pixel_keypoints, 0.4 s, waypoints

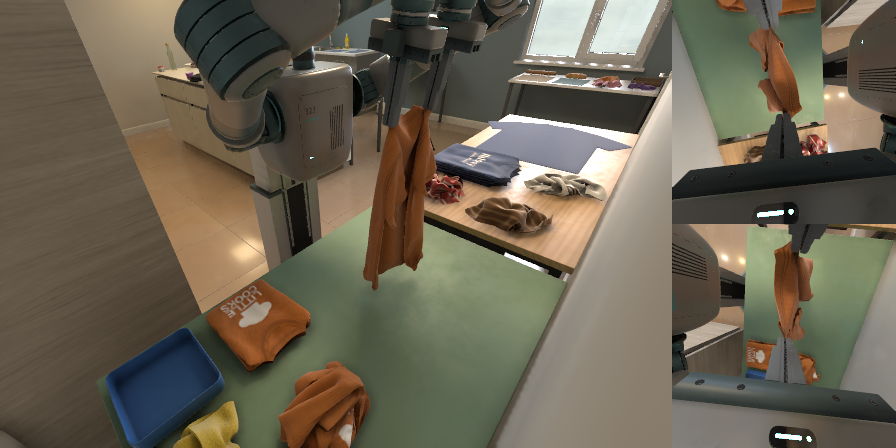R 112 -214 629, -7 76 64, 72 48 -50, 2. L 221 -281 717, -6 76 65, -72 -48 50, 2. Base. Camera 699, -4 -82 -57

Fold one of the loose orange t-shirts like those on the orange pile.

R570245492554341490560345495 L611232494593318492599321497 B500500500
